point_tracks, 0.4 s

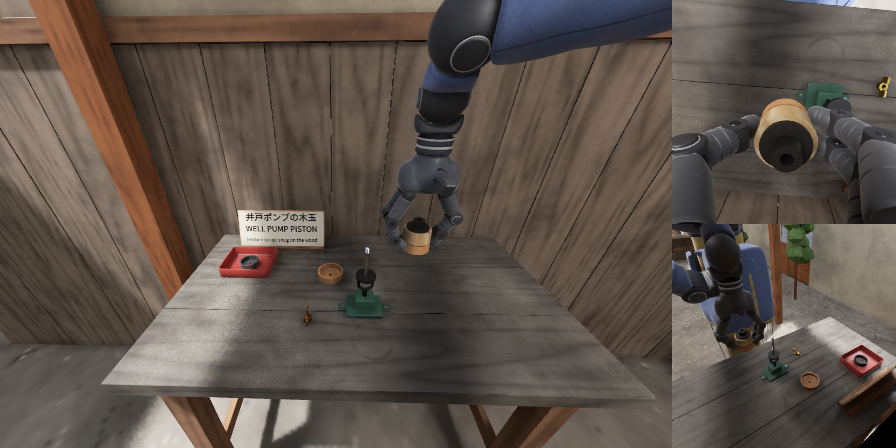R 172 30 509, 1 87 49, -100 0 2, 48, tips 0 -36 176, 15 34 178, -15 36 178. Camera 494, 0 -88 -48
0: (425.9, 183.2, 0.450)
1: (432.2, 237.1, 0.508)
2: (400.0, 237.3, 0.509)
3: (0.000, -0.036, 0.176)
4: (0.015, 0.034, 0.178)
5: (-0.015, 0.036, 0.178)

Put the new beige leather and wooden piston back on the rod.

0: (382.1, 174.3, 0.452)
1: (389.5, 229.2, 0.510)
2: (364.6, 229.2, 0.511)
3: (0.000, -0.016, 0.170)
4: (0.015, 0.019, 0.174)
5: (-0.015, 0.020, 0.174)
